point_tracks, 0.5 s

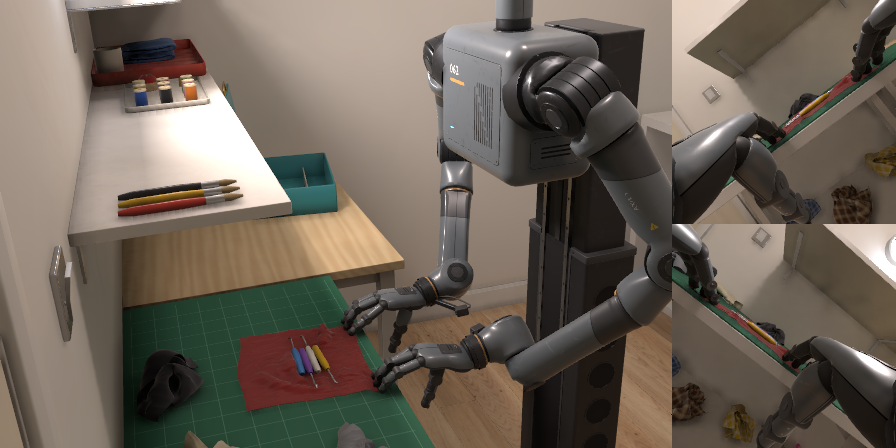R 77 238 1585, -53 84 13, -78 -43 -45, 96, tips 16 -11 122, 29 105 124, 6 105 124, -18 105 121. L 125 309 1406, -56 80 21, 80 47 37, 96, tips 17 11 122, 29 -105 124, 6 -106 125, -18 -105 121. Base. Camera 1581, -6 -92 -38
0: (402.6, 289.2, 1.569)
1: (392.3, 346.2, 1.611)
2: (350.2, 326.3, 1.559)
3: (0.016, -0.011, 0.122)
4: (0.029, 0.105, 0.124)
5: (0.006, 0.105, 0.124)
6: (-0.018, 0.105, 0.121)
10: (440.3, 339.2, 1.381)
11: (425.6, 400.5, 1.428)
12: (377.8, 376.2, 1.385)
13: (0.017, 0.011, 0.122)
14: (0.029, -0.105, 0.124)
15: (0.006, -0.106, 0.125)
16: (-0.018, -0.105, 0.121)
base: (0.000, 0.000, 0.000)

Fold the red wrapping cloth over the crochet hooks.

0: (410.3, 288.2, 1.573)
1: (400.0, 345.1, 1.615)
2: (358.1, 325.3, 1.563)
3: (0.016, -0.011, 0.123)
4: (0.029, 0.103, 0.125)
5: (0.006, 0.102, 0.125)
6: (-0.017, 0.105, 0.121)
10: (449.9, 337.6, 1.385)
11: (435.3, 398.8, 1.432)
12: (387.7, 374.7, 1.389)
14: (0.029, -0.102, 0.125)
15: (0.006, -0.101, 0.125)
16: (-0.017, -0.105, 0.121)
